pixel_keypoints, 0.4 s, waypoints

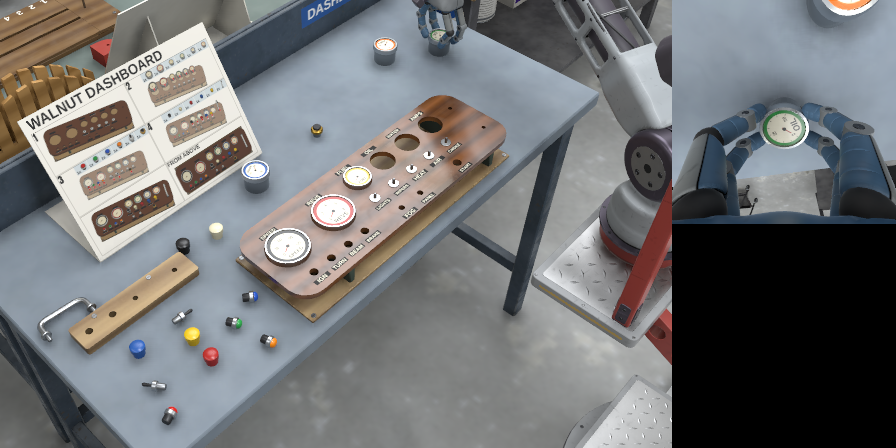R 252 -458 1944, 1 67 74, -60 -59 54, 38, tips 19 -26 146, 18 28 146, -18 31 146, -18 -30 146. Base. Camera 1184, 0 -67 -74

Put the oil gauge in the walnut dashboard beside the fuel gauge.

R596156473600227478584218470t500516495i500476492m500475493r500526492 B500500500
